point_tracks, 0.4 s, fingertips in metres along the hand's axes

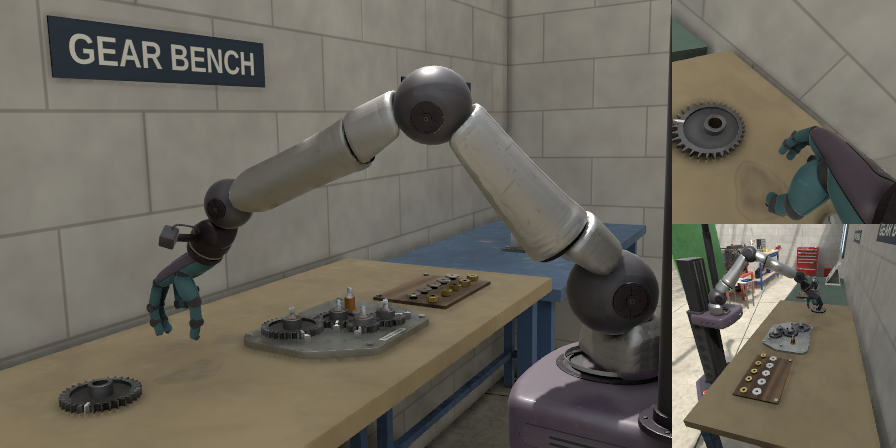R -257 171 1097, 4 99 13, -84 -4 55, 56, tips 15 12 124, 24 82 125, 6 82 125, -10 40 66, -21 39 60. Base. Camera 1241, -3 -99 -14
0: (172.5, 255.4, 1.082)
1: (194.1, 330.7, 1.077)
2: (161.4, 324.8, 1.118)
3 thumb: (0.015, 0.012, 0.124)
4 index: (0.024, 0.082, 0.125)
5 middle: (0.006, 0.082, 0.125)
6 ring: (-0.010, 0.040, 0.066)
7 little: (-0.021, 0.039, 0.060)
base: (0.000, 0.000, 0.000)

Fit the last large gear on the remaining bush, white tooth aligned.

0: (108.6, 272.0, 1.008)
1: (124.7, 355.0, 0.995)
2: (105.5, 343.7, 1.053)
